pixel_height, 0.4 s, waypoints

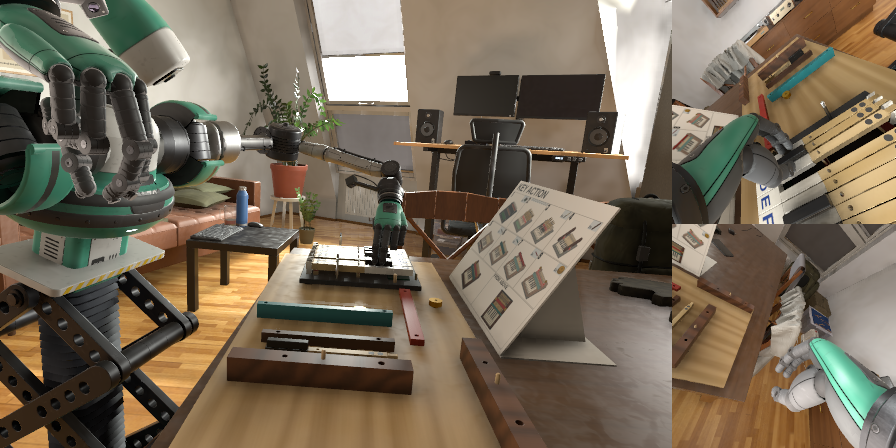R -192 50 367, 1 100 0, 95 -1 -30, 21, tips 15 29 125, 24 65 126, 7 65 126, -10 40 66, -21 39 60. L 117 281 1012, -5 100 -6, 6 7 100, 17, tips 15 -31 124, 24 -62 125, 7 -63 126, -10 -41 61, -22 -40 55. Base. Camera 352, 1 20 98, 100 -5 0

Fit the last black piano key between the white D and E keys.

R102181303500500500501t500500500i500500500r500500499l499500500 L378254078500500500501t500500500i500499500m499500499r500500503l500500503 B500500500
